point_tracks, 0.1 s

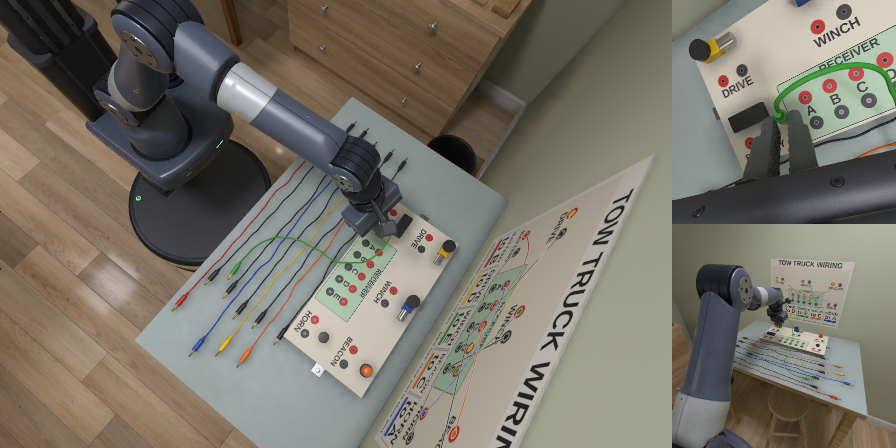R 99 11 741, 32 47 82, -71 69 -12, 10. Base. Camera 831, 7 -31 -95
0: (367.9, 198.0, 0.643)
1: (386.5, 223.3, 0.743)
2: (376.5, 233.2, 0.739)
base: (0.000, 0.000, 0.000)

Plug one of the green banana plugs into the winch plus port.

0: (361.9, 222.4, 0.659)
1: (382.3, 249.6, 0.752)
2: (376.7, 256.8, 0.747)
